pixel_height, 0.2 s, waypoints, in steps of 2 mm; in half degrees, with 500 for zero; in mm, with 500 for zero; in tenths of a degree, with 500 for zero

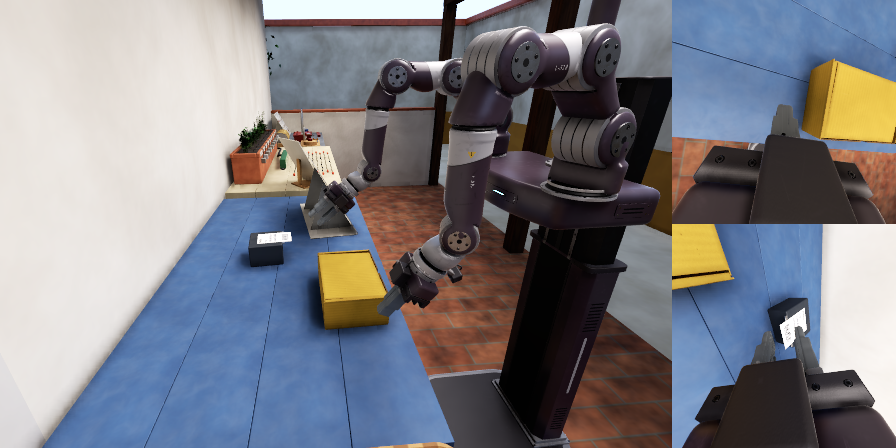R -68 397 999, -75 65 -13, -64 -76 -10, 30. L 98 436 578, -52 84 16, -10 -25 96, 0. Base. Camera 1344, -1 39 92, 100 1 0

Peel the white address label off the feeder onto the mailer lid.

R306210476499498511500 L385308454 B500500500
